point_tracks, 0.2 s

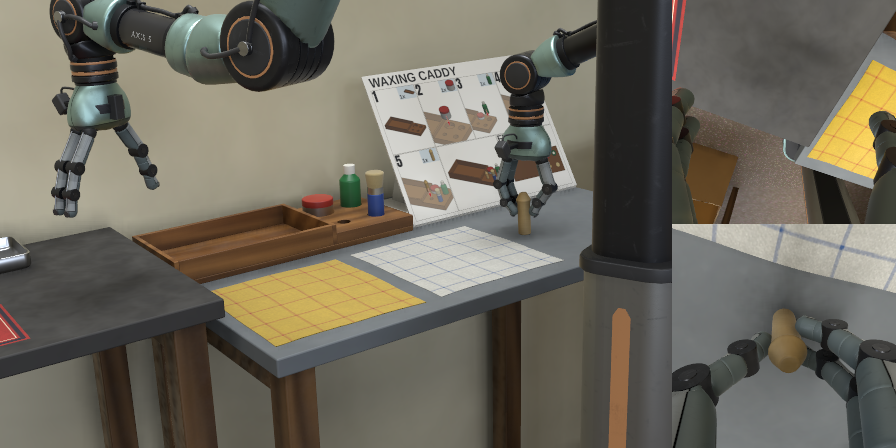R 332 -30 1642, 5 96 29, -76 -15 63, 14, tips 0 -16 145, 12 17 147, -12 13 146. L -304 -44 1263, 5 96 28, 60 -26 76, 126, tips 0 75 145, 12 -74 147, -12 -74 147. Base. Camera 510, -5 -96 -29
0: (525.0, 138.4, 1.608)
1: (533.2, 207.1, 1.631)
2: (516.0, 204.4, 1.653)
3: (0.000, -0.016, 0.145)
4: (0.012, 0.017, 0.147)
5: (-0.012, 0.013, 0.146)
10: (97.5, 102.0, 1.229)
11: (149.5, 178.5, 1.318)
12: (64.5, 203.8, 1.208)
13: (0.000, 0.075, 0.145)
14: (0.012, -0.074, 0.147)
15: (-0.012, -0.074, 0.147)
base: (0.000, 0.000, 0.000)

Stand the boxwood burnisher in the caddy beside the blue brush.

0: (524.9, 138.5, 1.608)
1: (529.6, 206.7, 1.636)
2: (519.4, 205.1, 1.649)
3: (0.000, 0.008, 0.132)
4: (0.012, -0.003, 0.138)
5: (-0.012, -0.004, 0.138)
10: (97.5, 102.0, 1.229)
11: (149.4, 178.5, 1.319)
12: (64.4, 203.8, 1.208)
